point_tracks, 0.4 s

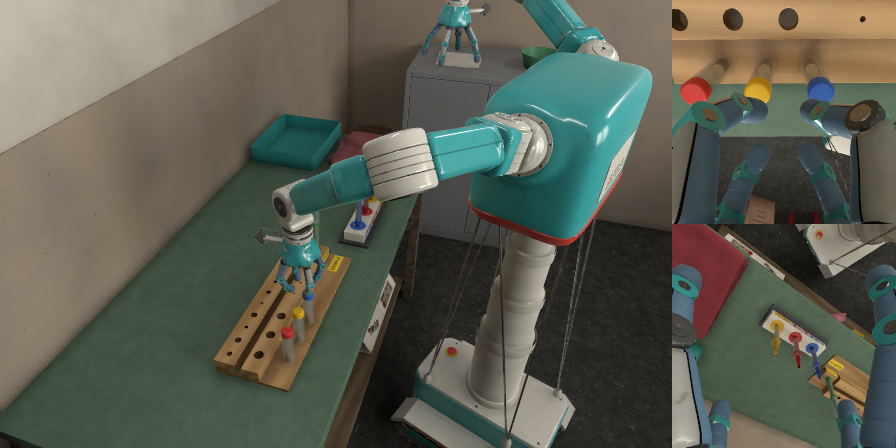R 305 -455 1342, 1 81 59, -47 53 -71, 126, tips 0 -73 123, 72 0 123, 0 72 123, -72 0 123. L -73 128 1083, 2 81 58, -44 -52 73, 34, tips 0 24 123, 24 0 123, 0 -23 123, -24 0 123. Base. Camera 903, -1 -81 -59
0: (454.9, 5.5, 1.271)
1: (457.1, 45.6, 1.394)
2: (440.2, 61.2, 1.290)
3: (0.000, -0.073, 0.123)
4: (0.072, 0.000, 0.123)
5: (0.000, 0.072, 0.123)
6: (-0.072, 0.000, 0.123)
10: (297.6, 238.4, 1.013)
11: (296.3, 275.0, 1.103)
12: (306.1, 290.2, 1.063)
13: (0.000, 0.024, 0.123)
14: (0.024, 0.000, 0.123)
15: (0.000, -0.023, 0.123)
16: (-0.024, 0.000, 0.123)
base: (0.000, 0.000, 0.000)

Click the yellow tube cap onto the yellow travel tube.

0: (454.8, 5.5, 1.271)
1: (457.0, 45.6, 1.394)
2: (440.1, 61.3, 1.290)
10: (293.6, 256.6, 1.012)
11: (292.1, 291.7, 1.102)
12: (301.7, 307.7, 1.062)
15: (0.000, -0.024, 0.123)
